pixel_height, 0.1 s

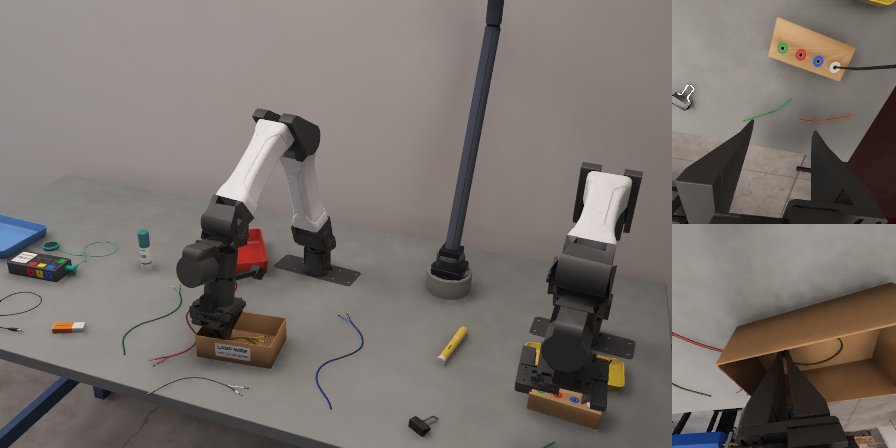R -206 813 1130, -10 97 -20, 94 3 -33, 6. L 356 717 865, 0 100 3, 94 1 -34, 75. Camera 830, 1 45 90, 100 -1 0

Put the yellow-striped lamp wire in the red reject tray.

R224336017499500500494
